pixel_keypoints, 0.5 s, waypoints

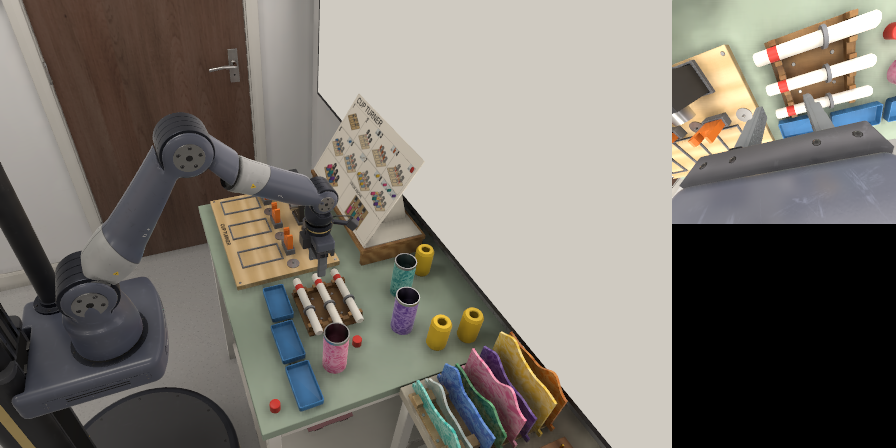R -49 104 1222, -6 76 64, 37 61 -70, 55. Base. Camera 977, 5 -76 -65

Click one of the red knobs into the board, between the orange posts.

R525605415515637422527672419
